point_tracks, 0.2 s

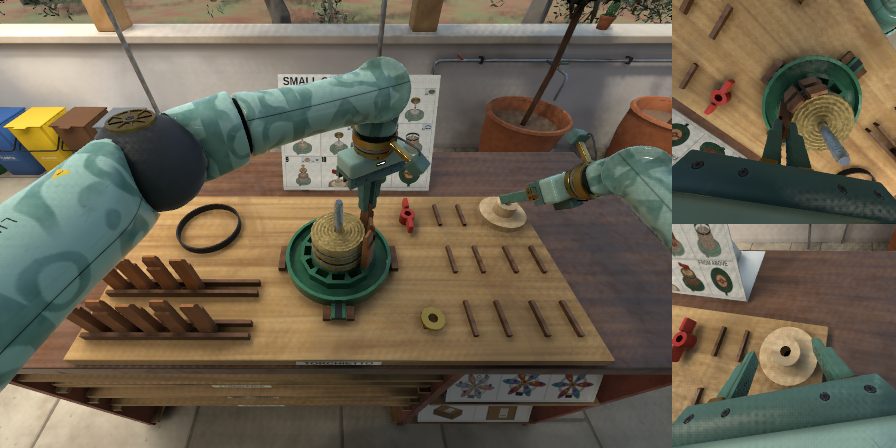R 421 -68 651, -25 7 97, 92 -29 26, 75. L 60 -40 546, 0 67 74, -87 37 -33, 8. Base. Head 0 48. Camera 552, 0 -67 -74
0: (575.0, 182.1, 0.535)
1: (503.3, 198.5, 0.638)
2: (534.8, 187.8, 0.663)
10: (372.3, 147.7, 0.457)
11: (360.4, 204.5, 0.541)
12: (372.4, 199.5, 0.550)
base: (0.000, 0.000, 0.000)
head: (-0.001, 0.837)

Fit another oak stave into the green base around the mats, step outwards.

0: (575.0, 182.0, 0.534)
1: (503.3, 198.5, 0.638)
2: (534.8, 187.7, 0.663)
10: (372.2, 150.3, 0.460)
11: (362.0, 205.7, 0.546)
12: (370.7, 202.1, 0.552)
